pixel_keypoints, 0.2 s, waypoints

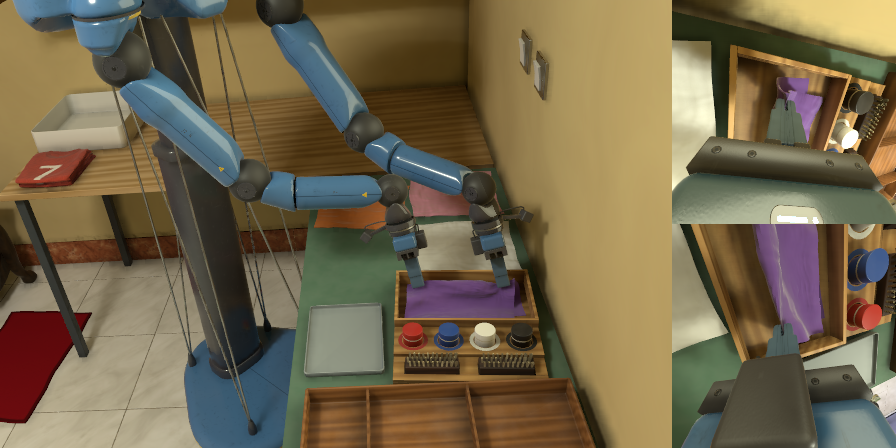R 189 133 1527, 29 93 22, -12 26 -96, 2. L 381 129 1500, 29 93 23, -13 27 -95, 2. Base. Camera 1798, -9 -84 -54

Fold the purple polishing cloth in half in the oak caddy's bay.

R566515508580584507580587511 L651513508664586512663583507
